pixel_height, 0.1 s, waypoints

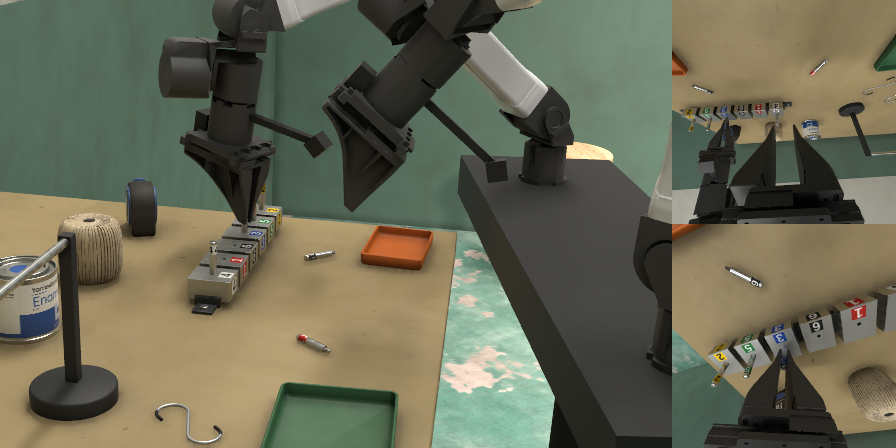R -99 404 1219, -13 99 10, -59 0 -81, 7. L 35 316 1025, -63 77 8, -12 0 -99, 24. Camera 461, 1 32 95, 100 -4 0

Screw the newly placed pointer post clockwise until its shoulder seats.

R244213056501574500493 L355197144500500499500
